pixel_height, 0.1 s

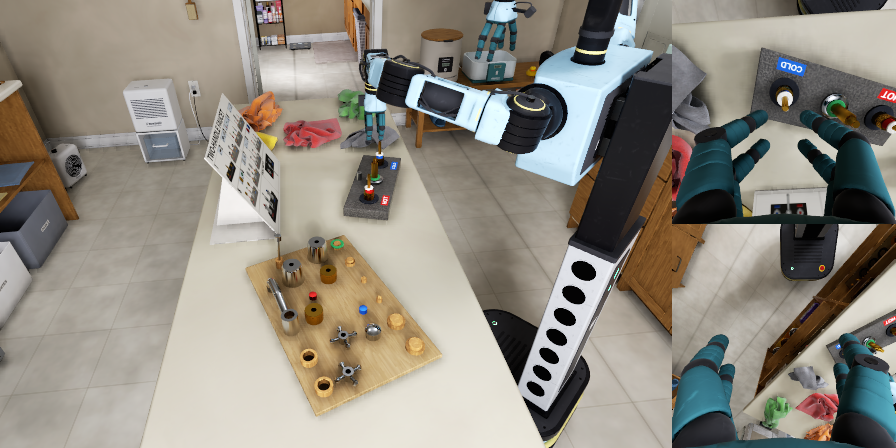R 452 399 1337, 0 100 0, -70 0 -71, 112, tips 19 -66 131, 19 66 131, -19 66 131, -19 -66 131. L 97 621 1282, 0 100 -1, 3 -1 -100, 32, tips 19 24 131, 19 -25 131, -19 -24 131, -19 24 131. Base. Camera 767, -2 61 80, 100 4 0

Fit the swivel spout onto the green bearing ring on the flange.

R495049368500500500500 L372135146500499500503t500502500i500500500m500498500r500502500 B500500500
